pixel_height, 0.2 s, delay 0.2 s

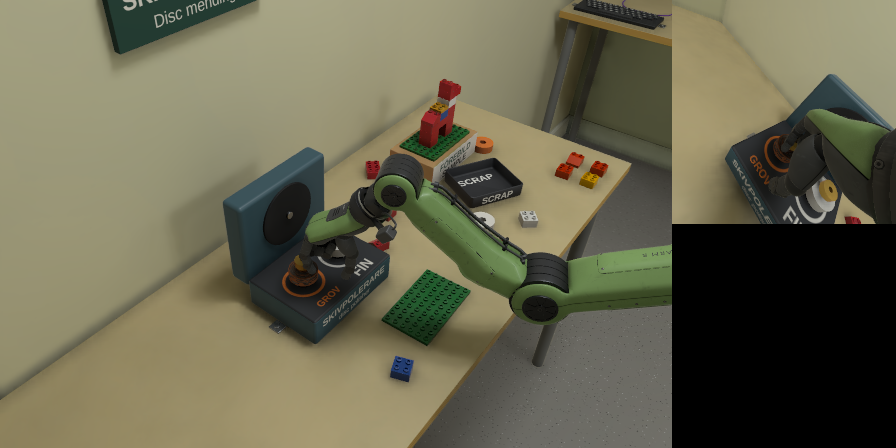R -11 738 749, -1 100 0, -97 -1 23, 28, tips 15 17 125, 17 75 125, 6 44 74, -10 40 66. Base. Camera 848, 0 65 76, 100 0 0

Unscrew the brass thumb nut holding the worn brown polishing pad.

R321258109500506499501t500500500i498502500m500500500r500500500 B500500499
